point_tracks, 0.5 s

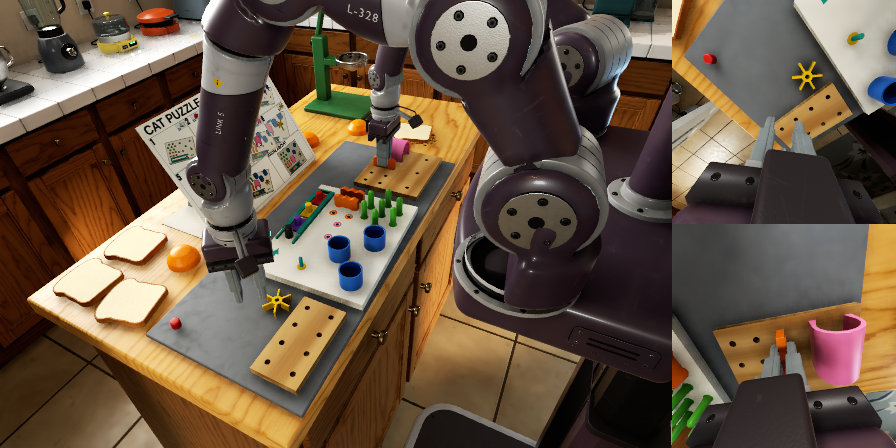R 127 -170 1137, 6 78 63, 48 -57 67, 10. L -138 106 693, 5 77 63, 98 -16 12, 27. Base. Camera 640, -6 -77 -63
0: (383.9, 116.3, 1.062)
1: (380.9, 161.4, 1.127)
2: (385.5, 156.0, 1.147)
10: (234.3, 232.2, 0.617)
11: (263.7, 286.3, 0.695)
12: (234.6, 291.5, 0.690)
base: (0.000, 0.000, 0.000)

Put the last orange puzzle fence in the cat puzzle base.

0: (383.7, 111.2, 1.053)
1: (381.6, 156.0, 1.122)
2: (384.7, 152.5, 1.135)
10: (234.3, 232.1, 0.617)
11: (263.7, 286.2, 0.696)
12: (234.6, 291.4, 0.690)
